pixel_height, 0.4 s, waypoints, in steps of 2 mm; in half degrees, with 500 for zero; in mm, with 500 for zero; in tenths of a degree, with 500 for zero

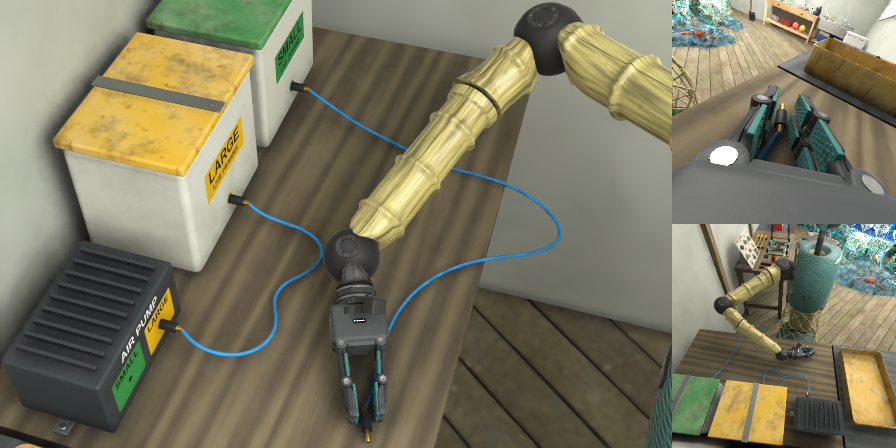R 40 1104 657, 8 28 -96, -100 0 -8, 24. Base. Camera 1933, 0 74 67, 100 0 0

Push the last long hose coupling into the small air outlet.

R365406415501500499477 B500500500
